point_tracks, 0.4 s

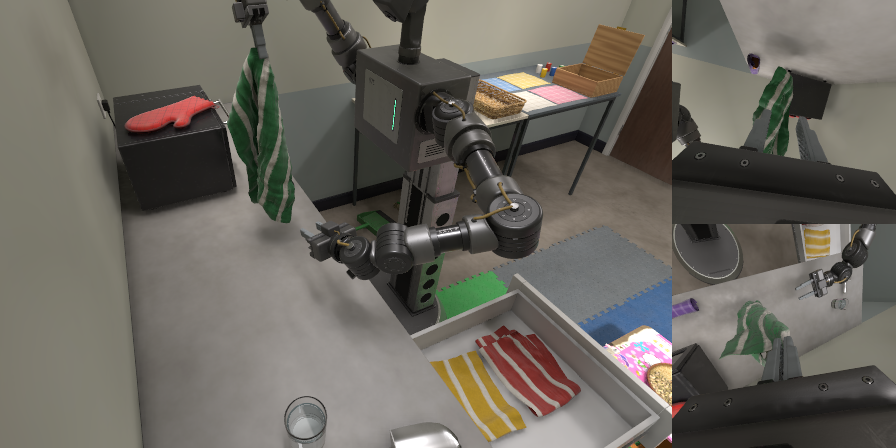R -179 -413 964, 18 95 27, 36 19 -91, 2. L -61 15 1014, -55 -28 78, -82 36 -45, 36. Camera 1739, 0 -78 -63
0: (249.5, -1.4, 0.932)
1: (260.3, 53.8, 0.974)
2: (262.0, 52.0, 0.954)
10: (337.5, 243.9, 0.920)
11: (301.9, 232.9, 1.001)
12: (320.4, 224.8, 1.027)

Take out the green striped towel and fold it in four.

0: (250.0, -3.5, 0.934)
1: (261.9, 51.4, 0.975)
2: (262.3, 49.7, 0.956)
10: (337.5, 243.8, 0.920)
11: (301.9, 232.8, 1.002)
12: (320.4, 224.7, 1.027)
